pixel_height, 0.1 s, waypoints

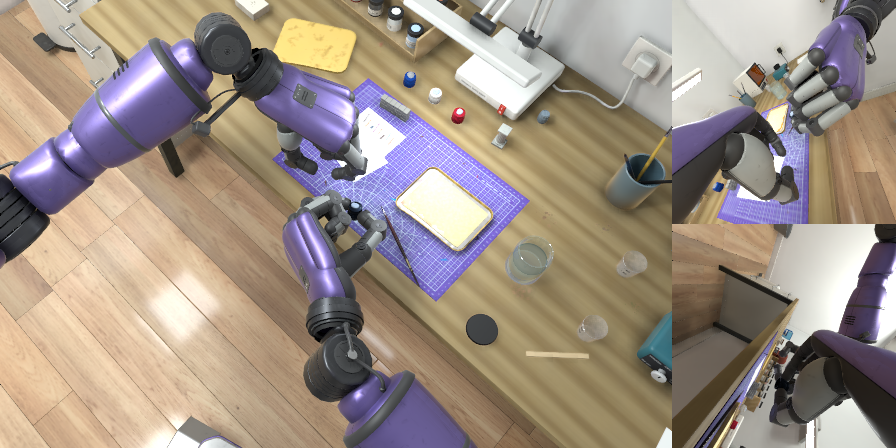R 52 991 509, 56 22 80, -82 0 57, 8, tips 30 58 195, 31 105 198, 11 79 109, -18 75 98, -39 73 89. L -9 1028 604, 10 99 -3, -96 10 27, 11, tips 29 -55 196, 30 -109 198, 11 -76 130, -17 -70 116, -37 -68 105. Camera 1078, 1 90 43, 100 -1 0

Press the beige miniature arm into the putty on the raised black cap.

R357205086499500500492t501510497i501490496m500500500r500500500l501500500 L324172045500500500501t501500500i500500500m500500500r500500500l501500500
